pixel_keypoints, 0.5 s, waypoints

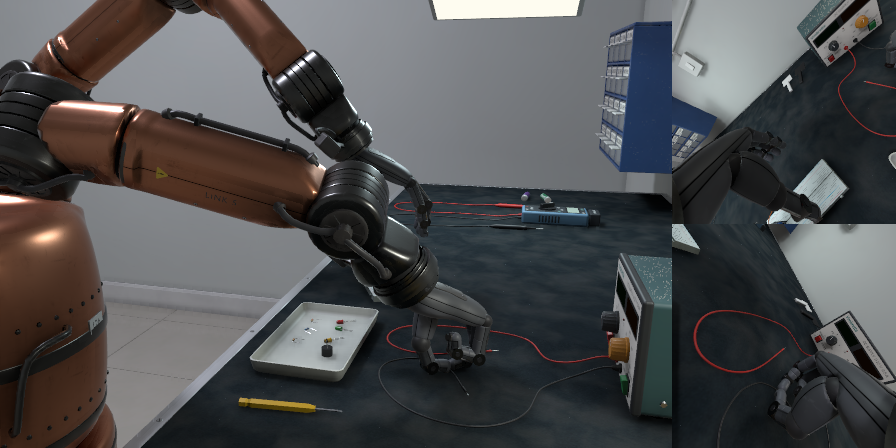R 119 155 644, 5 97 23, 96 -11 25, 0, tips 15 33 89, 17 43 90, 6 37 55, -8 34 50. L 73 8 838, 1 97 23, -99 4 -15, 75, tips 12 4 105, 18 -83 105, 3 -83 106, -11 -84 102. Camera 301, -1 -97 -24

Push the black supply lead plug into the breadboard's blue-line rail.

R614547499605717499623712499t501506497i501495497m500501498r500501498 L554373500518509500589505500t500500500i500499500m500500500r500500500
